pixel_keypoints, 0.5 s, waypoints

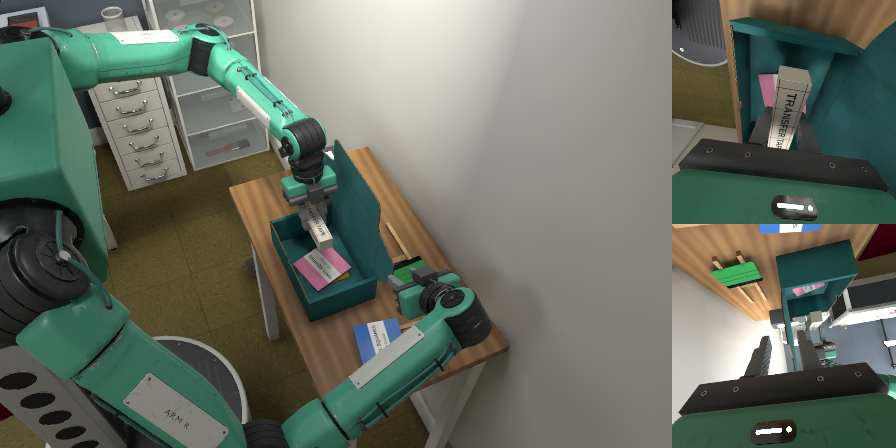R 130 103 1042, -33 -21 92, -92 29 -27, 36. L -49 -6 1221, 8 79 61, 91 -30 28, 31. Base. Camera 1065, 1 -64 -76

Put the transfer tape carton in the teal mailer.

R597611500579573500553586500 L481451492495512492477523493 B500500500
